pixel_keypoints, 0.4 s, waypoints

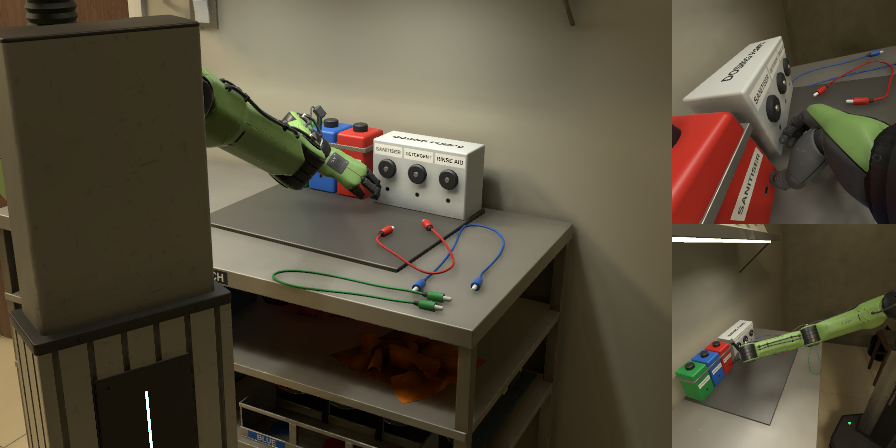R 62 -83 1960, 34 44 83, 77 37 -51, 46, tips 14 16 124, 22 76 125, 7 77 125, -10 40 66. Base. Camera 654, 0 -94 -35

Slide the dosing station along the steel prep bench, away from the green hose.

R517399507519426509544446508t501499500i504502501r500500500 B500500500
